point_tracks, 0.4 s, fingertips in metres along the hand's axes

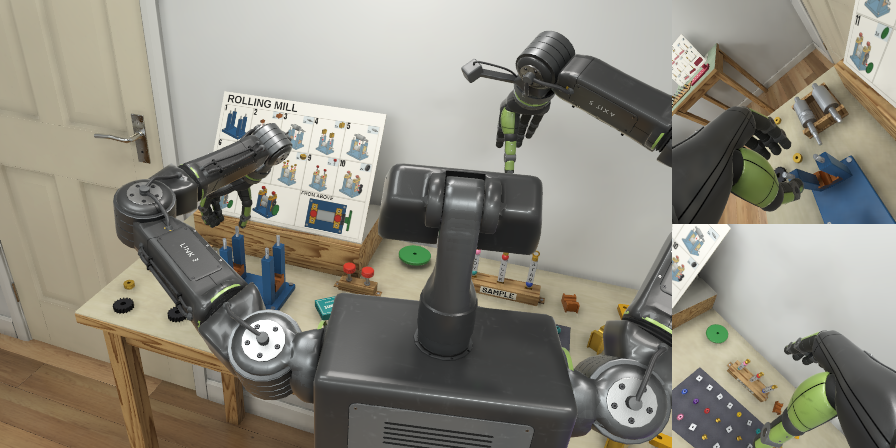R 303 -124 1049, -2 86 51, 15 -50 85, 96, tips 15 -12 123, 21 106 124, 4 106 125, -13 107 122, -28 104 102. L -225 -9 1256, -4 87 50, 94 20 -27, 39, tips 15 -20 124, 21 -73 126, 4 -74 125, -13 -74 122, -27 -76 110. Base. Camera 821, 2 -86 -51
0: (516.8, 87.4, 0.989)
1: (508.5, 166.9, 1.000)
2: (502.4, 141.0, 1.099)
3 thumb: (0.015, -0.012, 0.123)
4 index: (0.021, 0.106, 0.124)
5 middle: (0.004, 0.106, 0.125)
6 ring: (-0.013, 0.107, 0.122)
7 little: (-0.028, 0.104, 0.102)
10: (226.6, 167.3, 1.196)
11: (241.8, 221.4, 1.248)
12: (217.3, 216.0, 1.264)
13 thumb: (0.015, -0.020, 0.124)
14 index: (0.021, -0.073, 0.126)
15 middle: (0.004, -0.074, 0.125)
16 ring: (-0.013, -0.074, 0.122)
17 little: (-0.027, -0.076, 0.110)
base: (0.000, 0.000, 0.000)

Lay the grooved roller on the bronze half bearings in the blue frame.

0: (516.9, 87.4, 0.988)
1: (508.5, 166.9, 1.000)
2: (502.4, 140.9, 1.099)
10: (226.8, 166.9, 1.196)
11: (254.3, 223.8, 1.240)
12: (205.7, 213.1, 1.272)
13 thumb: (0.015, 0.012, 0.123)
14 index: (0.024, -0.106, 0.125)
15 middle: (0.006, -0.105, 0.126)
16 ring: (-0.010, -0.040, 0.072)
17 little: (-0.021, -0.038, 0.072)
